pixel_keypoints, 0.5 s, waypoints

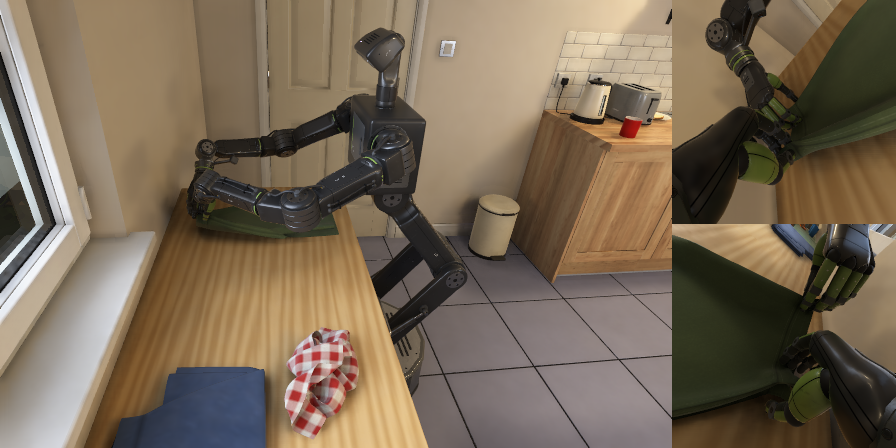R -450 -39 1488, -5 91 42, 4 42 -91, 53, tips 15 13 124, 21 80 125, 4 81 125, -13 81 122, -28 84 109. L -420 -19 1347, -33 77 54, 24 62 -74, 0, tips 21 -47 120, 24 -62 127, 5 -56 124, -13 -51 122, -27 -53 110. Base. Camera 1574, 5 -86 -51

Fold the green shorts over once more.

R369440502375481505369495499t500500500i500500500m500500500r500499500l500500500 L374443500t499472483i495527488m500510495r500500500l500500500 B500500500
